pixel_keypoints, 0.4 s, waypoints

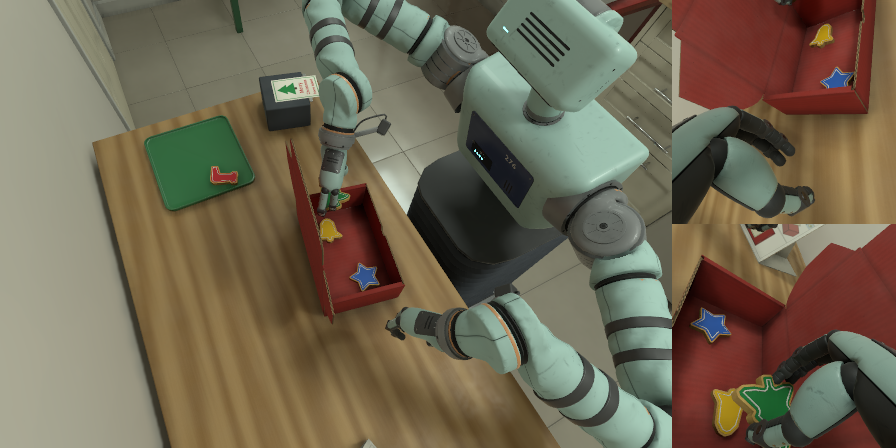R -7 -48 759, -5 49 87, -27 83 -49, 43, tips 13 6 105, 18 55 106, 3 69 105. L 131 181 628, 10 54 83, 90 30 -31, 32, tips 13 -16 104, 18 -62 106, 4 -61 106. Base. Camera 759, 5 -48 -87

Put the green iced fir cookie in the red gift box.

R504495426501528432499563437t501512500i499492498m500498500 L585627500597676499563656501t499500500i500500500m500500500 B500500500
